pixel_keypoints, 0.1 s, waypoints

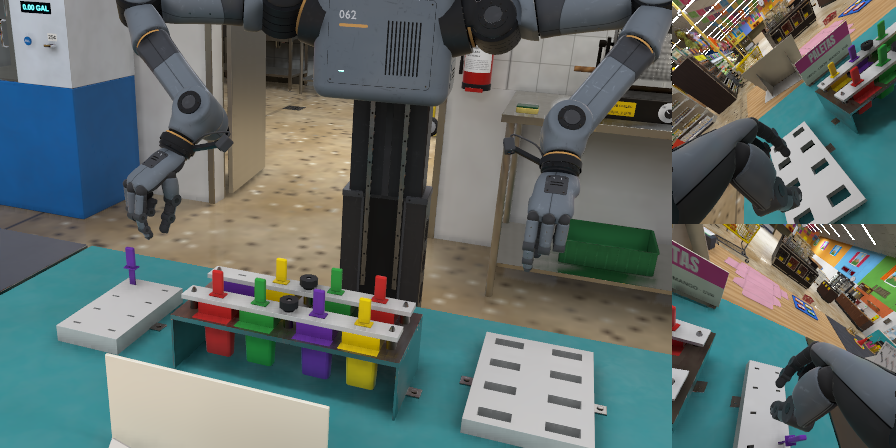R -318 6 1216, -5 94 34, -72 21 -67, 8, tips 17 29 123, 25 64 125, 6 44 74, -13 40 67. L 321 52 1112, -4 94 34, 32 -31 89, 26, tips 17 -17 123, 26 -76 125, 6 -43 74, -13 -40 67. Base. Camera 622, 4 -94 -35

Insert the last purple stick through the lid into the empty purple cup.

R305405532314498529302502533t500501500i500500500m500500500r500500499 L708440500698539498696554502t500500500i499500500m500500499r500500500 B500500500
